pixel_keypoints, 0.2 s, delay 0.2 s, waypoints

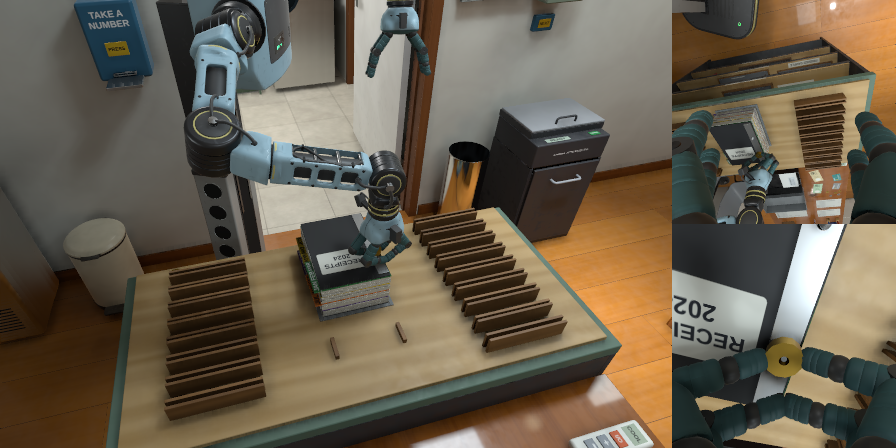R 94 78 934, 2 76 65, 85 -36 38, 17, tips 19 -17 107, 19 17 108, -19 5 104, -19 -5 104. L 146 -365 1036, 3 89 45, 100 -5 4, 112, tips 19 66 131, 19 -66 131, -19 -66 131, -19 66 131. Base. Camera 768, -2 -76 -65

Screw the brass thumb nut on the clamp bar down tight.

R536490498530552509540556486t500515489i500477480m500487487r500513487 L562185500588267500533271500 B500500500
